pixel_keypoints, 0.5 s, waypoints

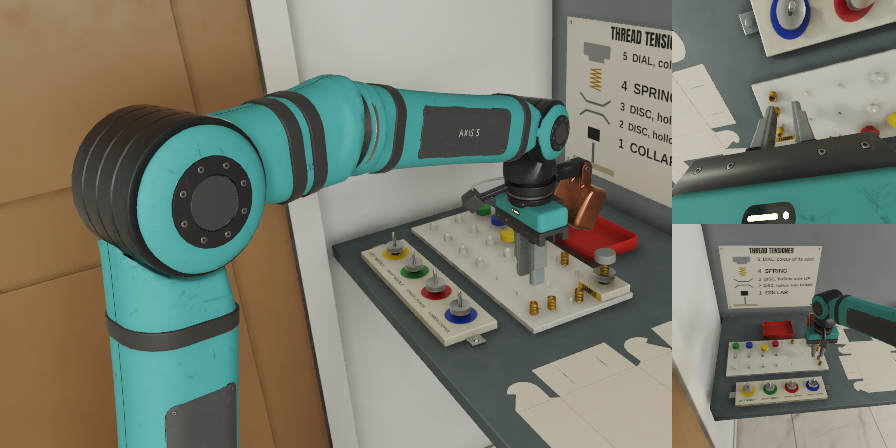R 291 71 981, 13 89 43, -34 -37 87, 22. Camera 600, -14 -89 -43

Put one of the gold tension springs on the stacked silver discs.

R743468505750584505732566505
